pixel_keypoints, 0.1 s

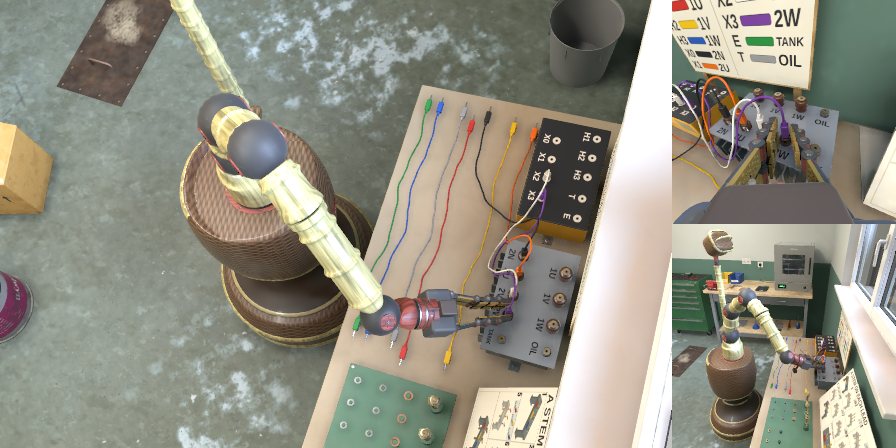R 347 185 1665, 93 1 36, 12 93 -34, 19. Camera 1788, -17 -36 -92

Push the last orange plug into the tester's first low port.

R611631499657612500662645498
